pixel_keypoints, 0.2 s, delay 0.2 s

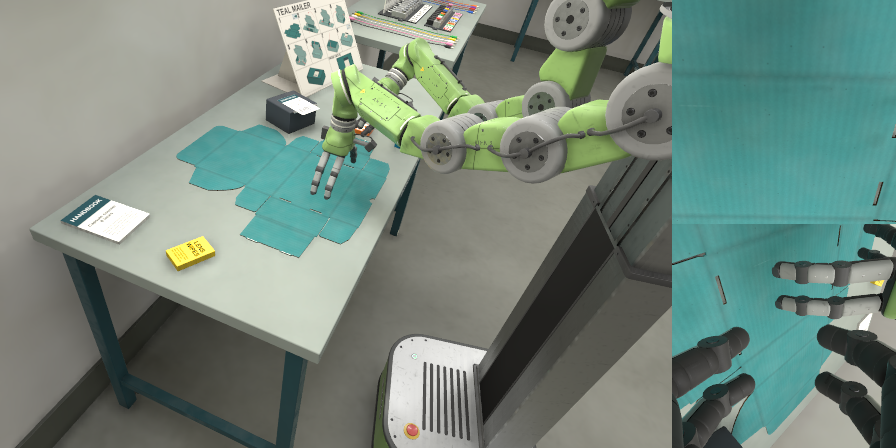R 62 -276 1233, -64 77 -1, -18 -16 -97, 44, tips 18 -30 147, 18 30 147, -18 30 147, -18 -29 147. L -5 -121 1159, -14 75 65, -37 57 -74, 126, tips 18 94 132, 18 -94 134, -18 -94 134, -18 94 134. Base. Camera 1506, 13 -75 -65

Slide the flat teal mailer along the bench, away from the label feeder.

R549302500523358503520343496t500500499i500500500m500500500r500500500 L503374507t500500500i500500500m500500500r500500500 B500500500
